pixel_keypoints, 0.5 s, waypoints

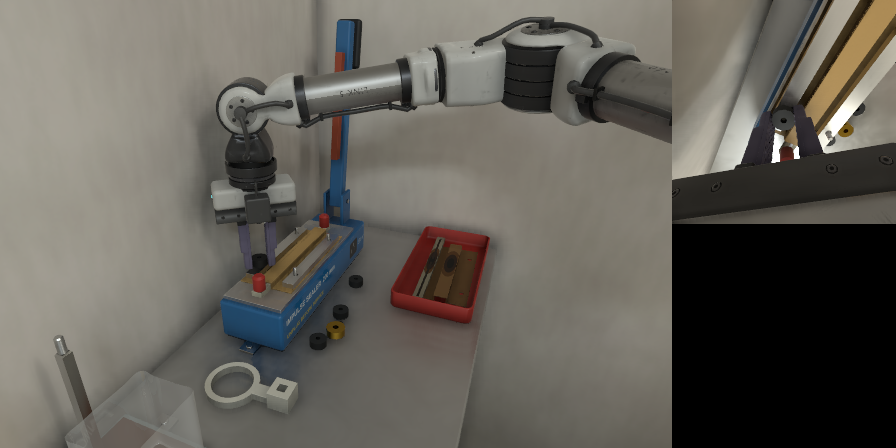R -115 51 667, 0 90 43, 96 -13 26, 23. Base. Camera 428, 0 -90 -43

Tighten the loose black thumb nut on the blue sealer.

R415436501416543524430555477 B500500500
